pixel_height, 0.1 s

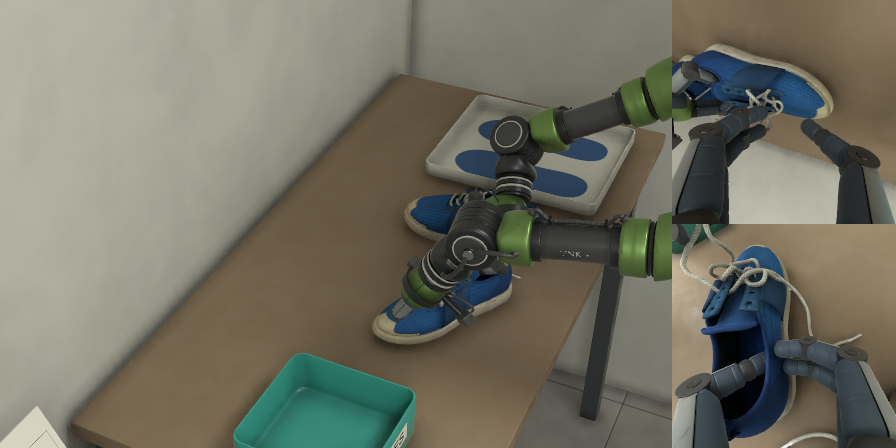R 202 1167 1464, -57 75 -33, -48 3 88, 1, tips 0 -15 127, 12 0 126, -12 6 129. L 122 1108 1331, -2 76 65, -78 39 -49, 37, tips 0 27 145, 12 -26 147, -12 -27 146. Base. Camera 1213, -1 59 81, 100 1 0

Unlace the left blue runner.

R464275038503500504499t500515491i500496498m500490494 L422295106500500500503t500502501i500498500m500499501 B500500500
